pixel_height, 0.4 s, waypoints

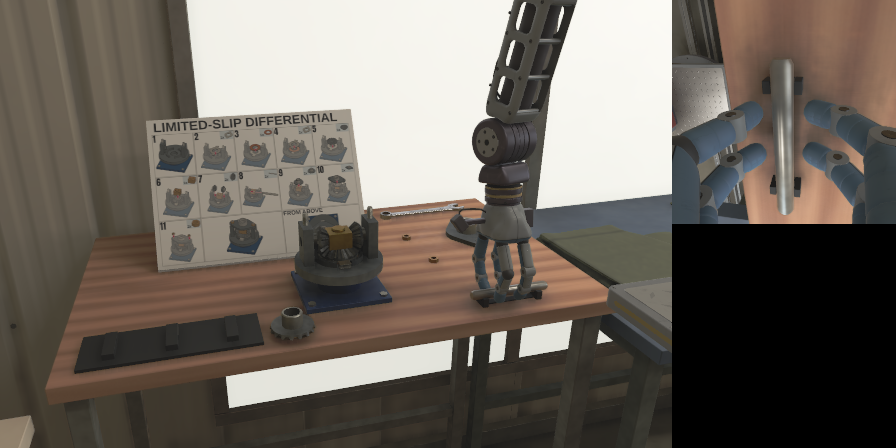R 275 473 879, 3 99 -15, -24 15 96, 30, tips 18 -23 147, 18 23 146, -18 23 146, -18 -23 146. Base. Camera 496, -1 37 93, 100 2 0

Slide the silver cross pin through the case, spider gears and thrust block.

R501287023501500499485t500510500i500494500m500494500r500508500 B500500500
